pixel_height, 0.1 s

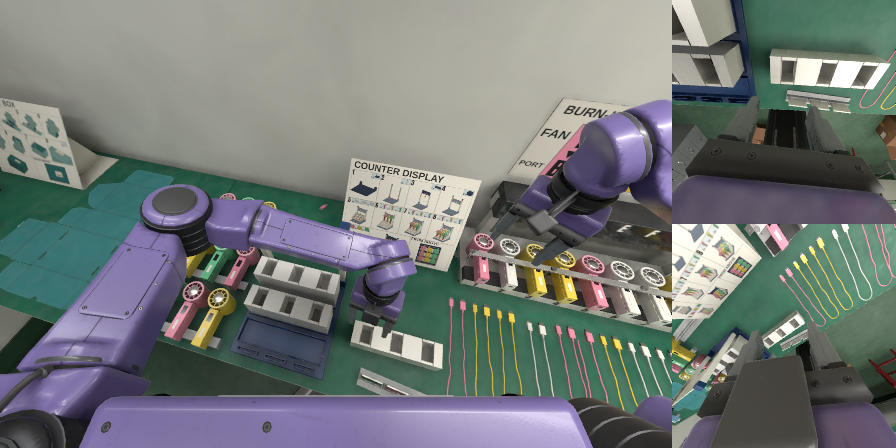R 323 388 235, -1 100 0, 71 1 -70, 64. L 73 589 152, -7 97 -21, 92 -2 -39, 66. Base. Head 0 54. Camera 758, 0 81 58, 100 0 0

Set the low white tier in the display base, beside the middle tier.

R522242373500501499500 L382330121499488502500 B500500500
